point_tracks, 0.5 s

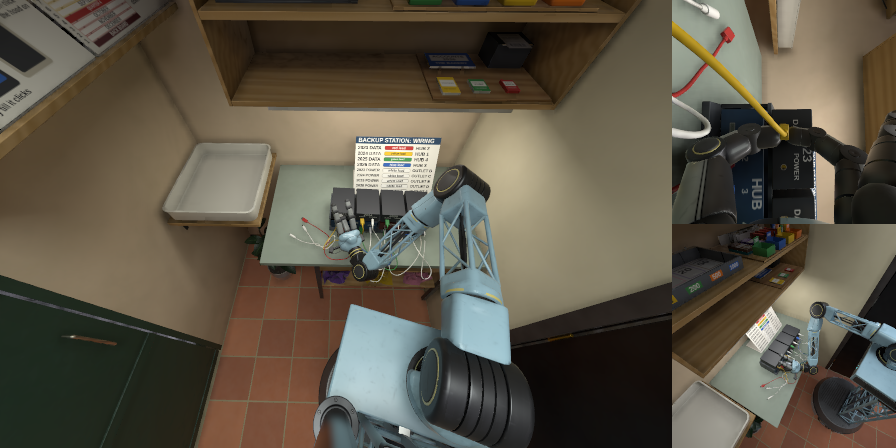R 6 -26 1092, -41 -78 48, 6 -54 -84, 4, tips 0 -15 155, 30 126 155, 0 12 158, -30 126 155. Base. Camera 999, 0 -55 -83
0: (347.6, 238.5, 1.035)
1: (336.2, 218.8, 1.102)
2: (336.5, 215.9, 1.082)
3: (0.000, -0.015, 0.155)
4: (0.030, 0.126, 0.155)
5: (0.000, 0.012, 0.158)
6: (-0.030, 0.126, 0.155)
base: (0.000, 0.000, 0.000)

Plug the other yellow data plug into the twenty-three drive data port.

0: (347.6, 238.0, 1.037)
1: (336.3, 218.2, 1.102)
2: (336.6, 215.8, 1.086)
3: (0.000, -0.006, 0.150)
4: (0.030, 0.127, 0.155)
5: (0.000, -0.005, 0.149)
base: (0.000, 0.000, -0.001)
